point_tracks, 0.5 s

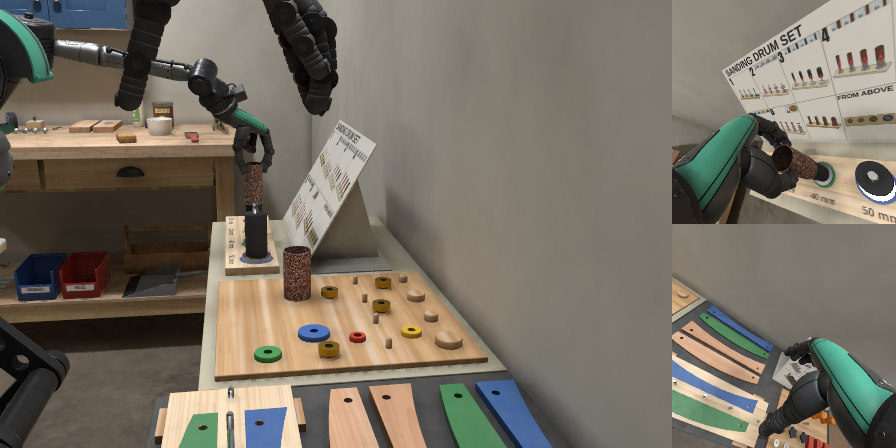R -73 -85 410, -1 96 27, 99 -2 12, 96, tips 15 -12 123, 21 106 124, 4 106 125, -13 107 122, -28 104 102. L -180 -123 1389, 0 96 27, -74 18 -65, 33, tips 14 -22 124, 24 -70 125, 7 -71 125, -10 -43 56, -22 -42 51. Base. Camera 445, 1 -96 -27
0: (215.0, -115.1, 0.378)
1: (129.4, 90.8, 0.403)
2: (312.1, 91.4, 0.417)
3: (0.015, -0.012, 0.123)
4: (0.021, 0.106, 0.124)
5: (0.004, 0.106, 0.125)
6: (-0.013, 0.107, 0.122)
7: (-0.028, 0.104, 0.102)
10: (250.5, 110.8, 1.356)
11: (242.2, 168.0, 1.372)
12: (262.3, 164.9, 1.407)
13: (0.014, -0.022, 0.124)
14: (0.024, -0.070, 0.125)
15: (0.007, -0.071, 0.125)
16: (-0.010, -0.043, 0.056)
17: (-0.022, -0.042, 0.051)
base: (0.000, 0.000, 0.000)

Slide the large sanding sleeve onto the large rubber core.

0: (215.0, -115.2, 0.378)
1: (129.4, 90.8, 0.403)
2: (312.1, 91.4, 0.417)
10: (250.3, 119.3, 1.361)
11: (244.9, 175.7, 1.382)
12: (259.3, 173.4, 1.407)
13: (0.016, -0.035, 0.122)
14: (0.023, -0.064, 0.124)
15: (0.007, -0.065, 0.123)
17: (-0.021, -0.041, 0.051)
